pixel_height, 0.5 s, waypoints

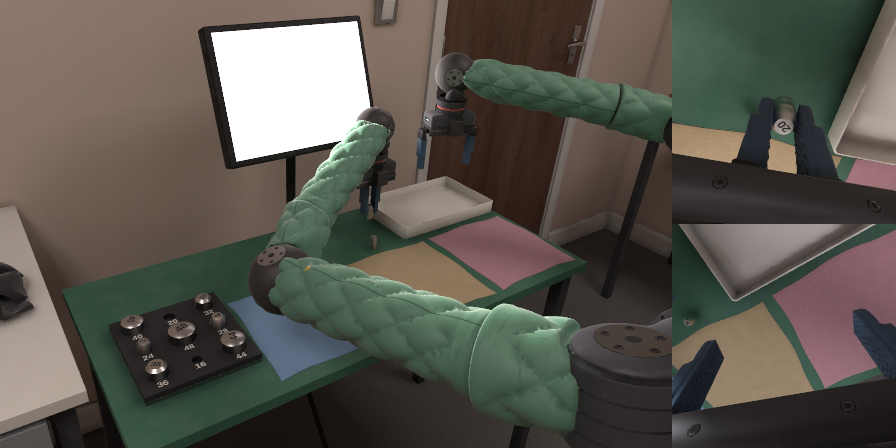R 275 525 1293, 0 100 0, 95 0 31, 110. L 104 646 1270, 0 100 1, 83 0 55, 19. Base. Camera 727, 2 48 88, 100 -4 0

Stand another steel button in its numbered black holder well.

R443160202 L307228092500500500483 B500500500
